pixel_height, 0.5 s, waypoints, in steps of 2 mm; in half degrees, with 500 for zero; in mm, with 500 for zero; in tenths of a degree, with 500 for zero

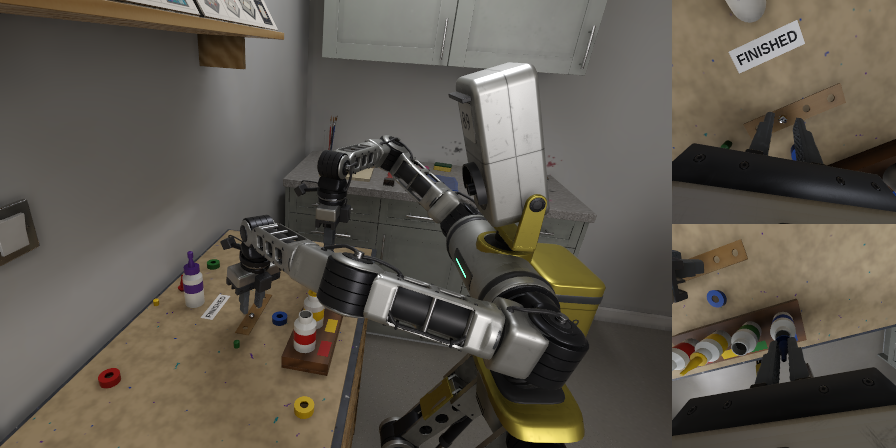R 10 443 861, 0 100 0, 23 -1 97, 13. L -164 552 757, -12 98 13, 72 -1 69, 28. Base. Camera 1481, 2 40 91, 100 -6 0

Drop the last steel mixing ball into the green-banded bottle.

R328249515500500500496 L251307461 B500500500
